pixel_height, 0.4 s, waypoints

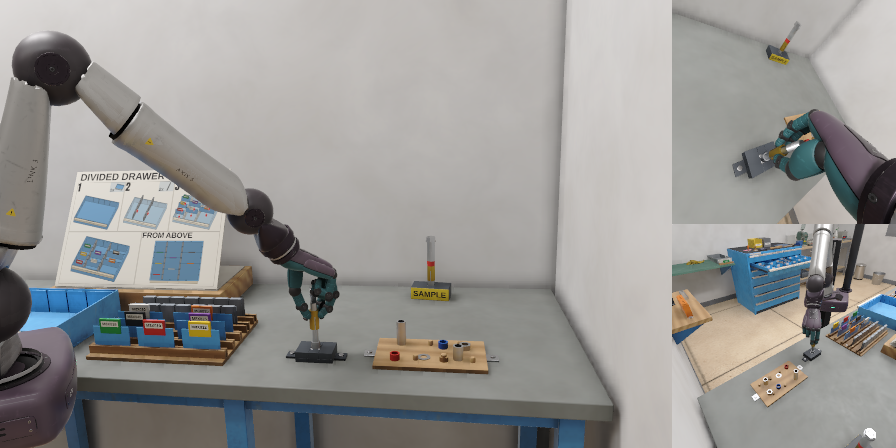R -59 383 999, 0 100 0, 86 0 52, 9, tips 16 35 124, 23 60 125, 6 59 124, -10 43 56, -22 42 51. Base. Camera 473, -1 21 98, 100 4 0

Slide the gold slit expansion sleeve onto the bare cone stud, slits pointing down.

R313323067500501500491t501517494i499492497m500492496r500500500l500500500 B500500500
